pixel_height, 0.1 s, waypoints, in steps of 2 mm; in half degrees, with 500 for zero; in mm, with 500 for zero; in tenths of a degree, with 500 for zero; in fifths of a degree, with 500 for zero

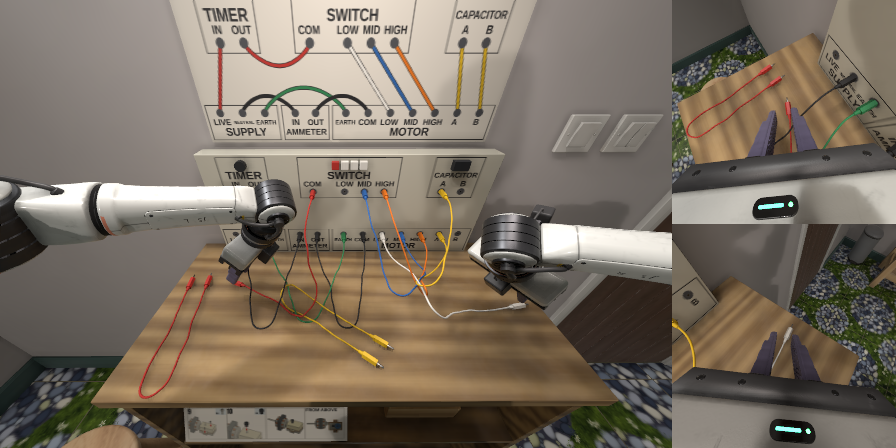R 380 389 311, 57 76 30, 46 0 -89, 27. L -231 396 368, -51 84 20, 36 0 93, 27. Base. Head 1 35. Camera 1324, 0 57 82, 100 0 0

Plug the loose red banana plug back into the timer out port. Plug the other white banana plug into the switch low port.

R519292463500505499500 L237271464500502499500 B500500500 E498500
